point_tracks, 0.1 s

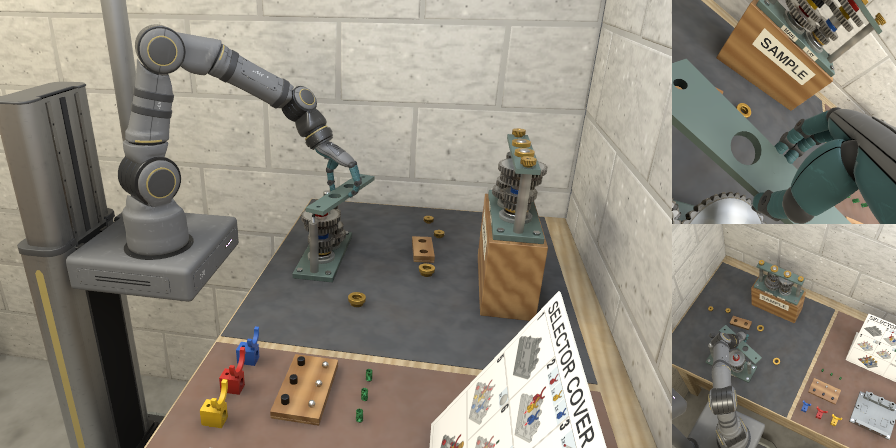R 16 -79 1300, 1 91 41, 86 21 -47, 38, tips 12 14 105, 20 64 105, 5 64 105. Base. Camera 1478, 0 -91 -41
0: (341.7, 137.8, 1.251)
1: (331.1, 186.5, 1.314)
2: (352.7, 191.0, 1.286)
3: (0.012, 0.014, 0.105)
4: (0.020, 0.064, 0.105)
5: (0.005, 0.064, 0.105)
base: (0.000, 0.000, 0.000)

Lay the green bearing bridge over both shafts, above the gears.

0: (328.5, 132.8, 1.275)
1: (320.1, 181.9, 1.331)
2: (337.3, 184.1, 1.318)
3: (0.015, 0.051, 0.091)
4: (0.018, 0.045, 0.100)
5: (0.005, 0.046, 0.099)
